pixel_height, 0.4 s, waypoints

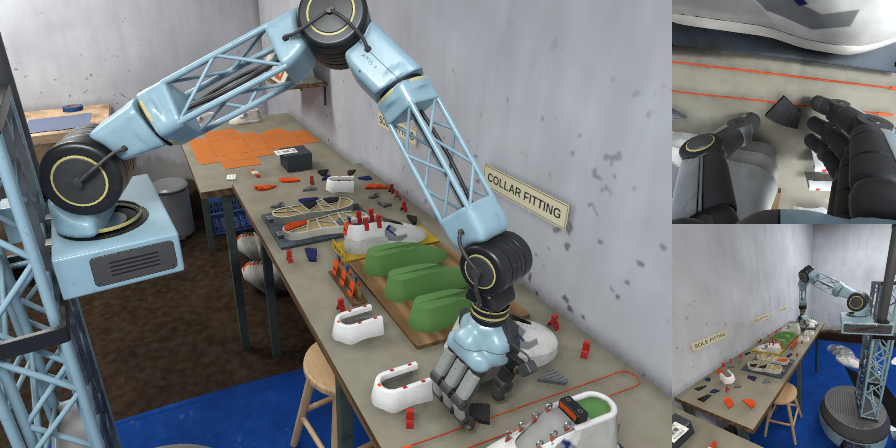R 232 682 684, 0 100 0, -91 0 -42, 64, tips 0 -45 176, 30 42 178, 0 42 178, -30 42 178. Base. Camera 717, -1 44 90, 100 3 0

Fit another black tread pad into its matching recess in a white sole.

R477403021500500500501t500500500i500500500m500500500r500500500
